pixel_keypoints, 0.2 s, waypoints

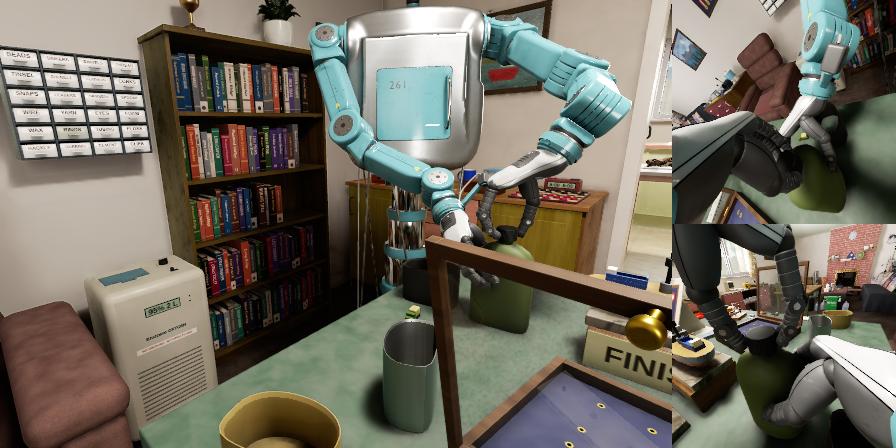R 283 88 647, 60 77 -21, -57 22 -79, 53, tips 15 12 124, 21 80 125, 4 80 125. L 294 10 621, 2 97 25, 100 0 -7, 29, tips 15 -25 124, 21 -69 126, 4 -68 125. Base. Camera 350, -3 -97 -25

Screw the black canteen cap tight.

R612495500659564492652580510t501527495i500484498m500490498 L677402501683505514656509488t500501500i500497500m500497500 B500500500
